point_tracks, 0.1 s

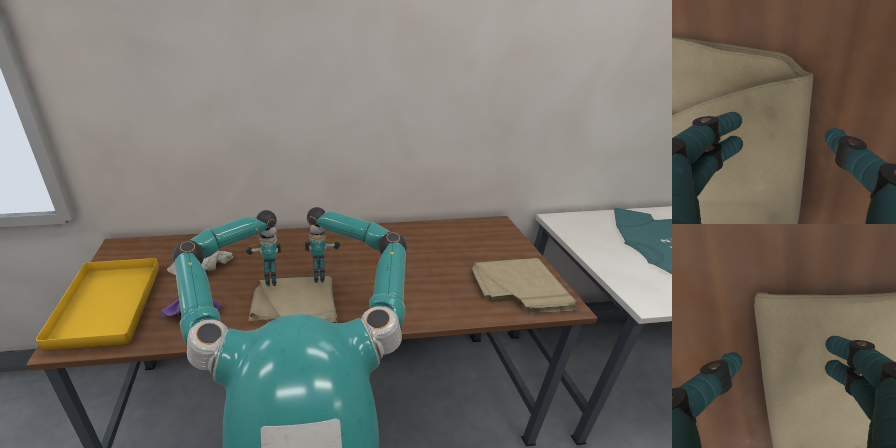R -67 184 1660, 1 89 46, 10 45 -89, 72, tips 0 -45 145, 12 43 147, -12 44 147. L -243 194 1642, 1 88 47, -11 -46 88, 71, tips 0 45 146, 12 -44 147, -12 -44 147. Base. Camera 1877, 0 -85 -52
0: (316.7, 243.9, 1.605)
1: (316.8, 264.7, 1.701)
2: (318.3, 277.9, 1.620)
3: (0.000, -0.045, 0.145)
4: (0.012, 0.043, 0.147)
5: (-0.012, 0.044, 0.147)
10: (268.0, 247.1, 1.586)
11: (270.8, 267.7, 1.682)
12: (270.2, 281.4, 1.602)
13: (0.000, 0.045, 0.146)
14: (0.012, -0.044, 0.147)
15: (-0.012, -0.044, 0.147)
base: (0.000, 0.000, 0.000)

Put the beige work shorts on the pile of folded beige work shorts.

0: (316.7, 245.2, 1.609)
1: (316.8, 265.9, 1.704)
2: (318.4, 279.2, 1.623)
4: (0.012, 0.044, 0.147)
10: (268.1, 248.3, 1.589)
11: (271.0, 268.9, 1.684)
12: (270.4, 282.6, 1.604)
13: (0.000, 0.044, 0.146)
